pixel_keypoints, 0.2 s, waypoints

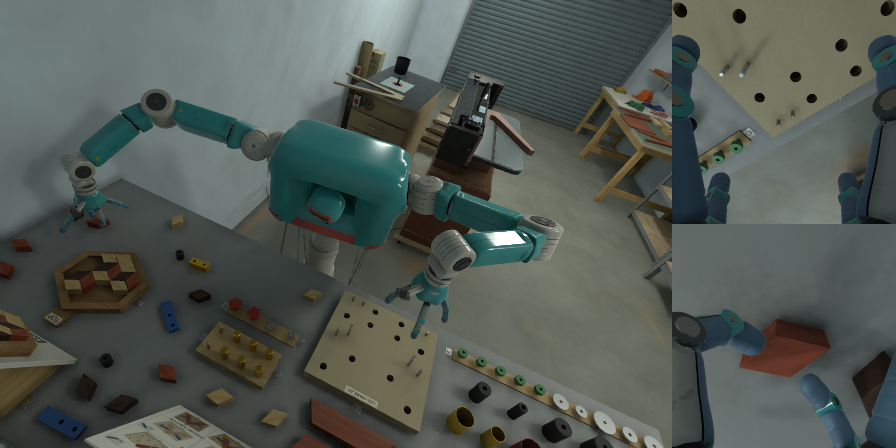R -796 -13 1094, -21 73 65, -77 -53 34, 36, tips 0 -24 111, 96 0 109, 0 25 111, -96 0 108. L 201 213 819, -19 73 66, -95 -31 6, 126, tips 0 73 123, 73 0 123, 0 -73 123, -73 0 123. Base. Camera 893, 19 -73 -66

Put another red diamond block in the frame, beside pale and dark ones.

R253453505267499506260489503t500503500i501500500m500495500r500500500 L597582498551611499607640499 B500500500
